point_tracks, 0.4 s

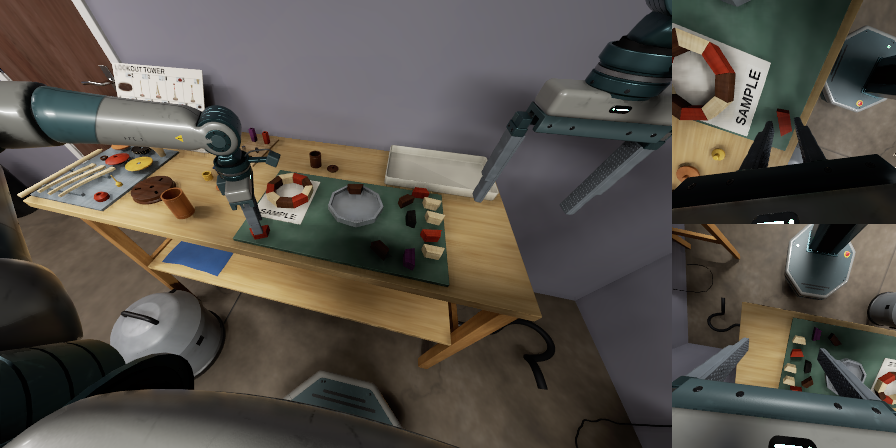R 314 -42 373, 0 66 75, -98 -16 13, 128. L -214 -2 609, 0 66 75, 26 73 -63, 39. Camera 520, 0 -66 -75
0: (583.8, 126.9, 0.283)
1: (573.1, 204.0, 0.363)
2: (476.2, 191.4, 0.383)
10: (242.5, 188.2, 0.518)
11: (256.6, 230.5, 0.590)
12: (255.8, 214.8, 0.627)

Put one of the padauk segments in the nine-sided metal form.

0: (583.7, 127.0, 0.283)
1: (573.1, 204.0, 0.364)
2: (476.2, 191.4, 0.383)
10: (242.6, 190.4, 0.522)
11: (256.3, 232.2, 0.594)
12: (255.5, 216.5, 0.631)
